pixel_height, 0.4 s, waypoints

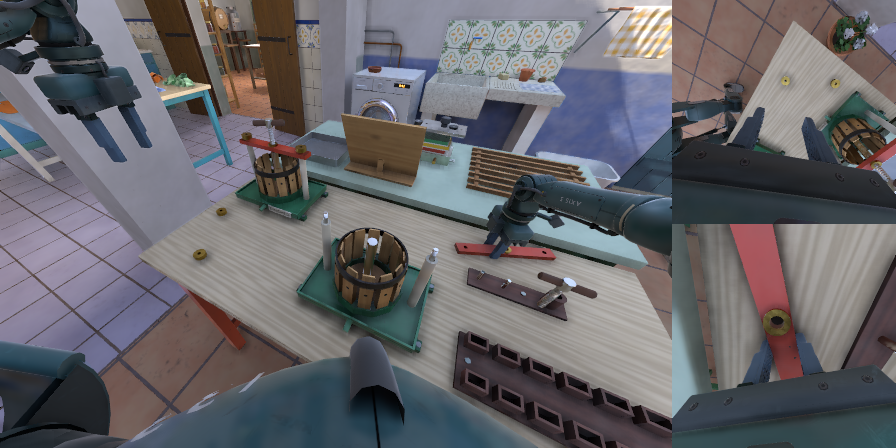R 452 497 426, 0 100 -1, -9 -1 -100, 33. L -386 182 406, -1 100 -2, 12 2 99, 53. Base. Head 7 43. Camera 509, 0 68 73, 100 0 0

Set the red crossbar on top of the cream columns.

R487238058500504500467 L130147327 B500500500
